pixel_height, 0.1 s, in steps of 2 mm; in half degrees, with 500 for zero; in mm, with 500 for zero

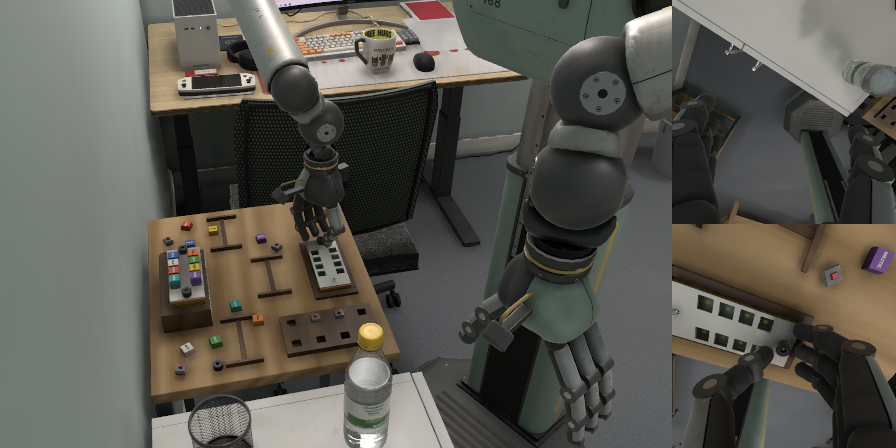R -22 771 992, -1 100 0, -62 -1 79, 20, tips 0 -20 145, 23 18 147, 0 18 147, -23 18 147. L 199 534 458, 0 100 0, -65 0 76, 126, tips 0 76 145, 23 -74 147, 0 -74 147, -23 -74 147. Camera 1629, 0 60 80, 100 -1 0

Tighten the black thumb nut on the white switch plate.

R320233429500444500501t500500500i500500500m500500500r500500500 L526371547500500500500
